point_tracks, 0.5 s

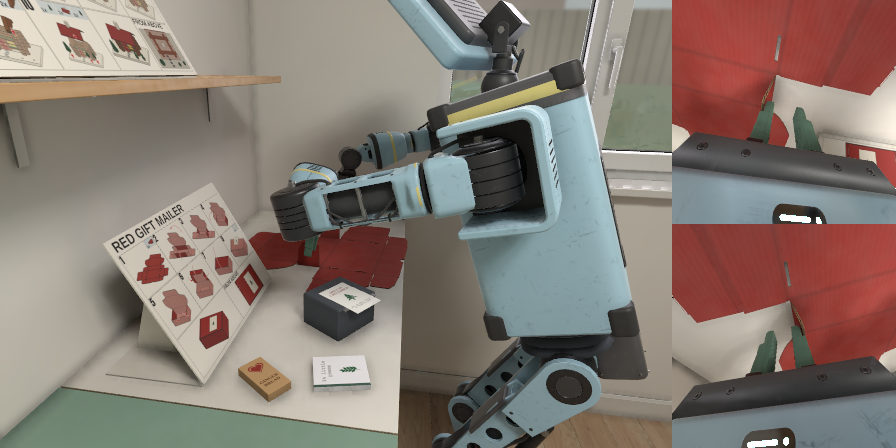R 2 -20 1450, -21 94 28, -26 22 -94, 22. L -71 69 1193, -17 87 46, -27 41 -87, 28. Base. Camera 535, 2 -94 -34
0: (343.1, 183.0, 1.417)
1: (337.2, 215.9, 1.470)
2: (334.1, 218.4, 1.430)
10: (315.9, 209.7, 1.138)
11: (306.6, 251.8, 1.172)
12: (312.2, 243.9, 1.214)
base: (0.000, 0.000, 0.000)

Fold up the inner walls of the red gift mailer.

0: (365.4, 185.9, 1.473)
1: (361.1, 215.3, 1.559)
2: (354.6, 222.3, 1.455)
10: (331.0, 229.0, 1.066)
11: (317.0, 279.7, 1.072)
12: (329.5, 259.0, 1.168)
